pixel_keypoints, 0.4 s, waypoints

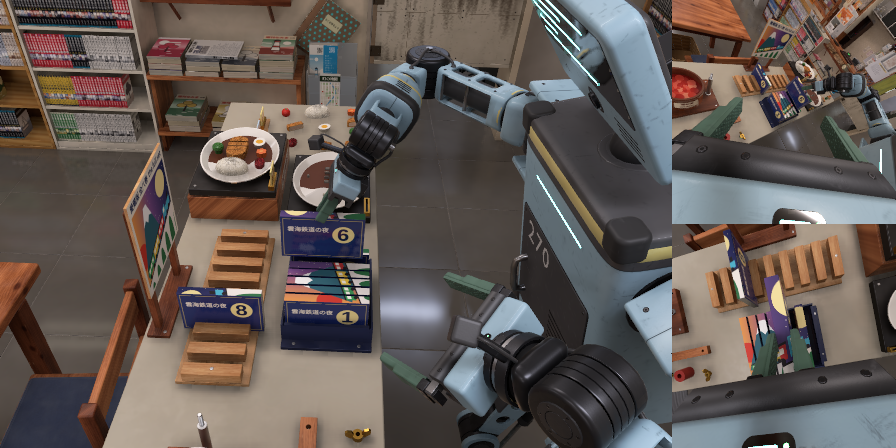R -27 -24 1160, -46 67 58, 4 -64 77, 19. L 102 112 647, -52 -17 84, 64 -72 25, 110. Base. Camera 977, 2 -77 -64

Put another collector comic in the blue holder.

R521420513493487519493478506 L668702499620581499553712499 B500500500
